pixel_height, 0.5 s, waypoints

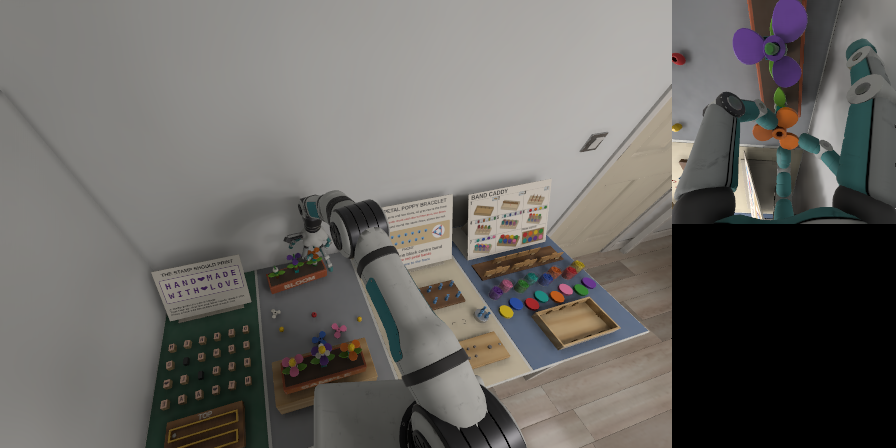R -82 880 677, 0 100 0, 55 0 83, 35, tips 0 -24 133, 98 -32 140, 15 21 133, -15 21 133, -99 -32 140. Base. Camera 1009, 0 73 69, 100 0 0

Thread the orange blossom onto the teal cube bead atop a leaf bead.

R314253119500500500485t500503499i500500500m498498499r502498499l500500500
